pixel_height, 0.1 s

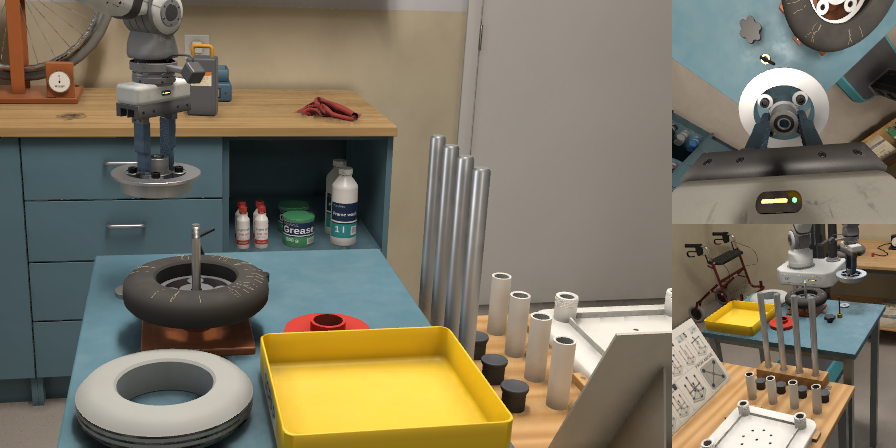R -263 335 1346, 0 100 0, -56 0 -83, 38. Base. Camera 534, 1 30 95, 100 -4 0

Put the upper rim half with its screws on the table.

R150185149500500500488
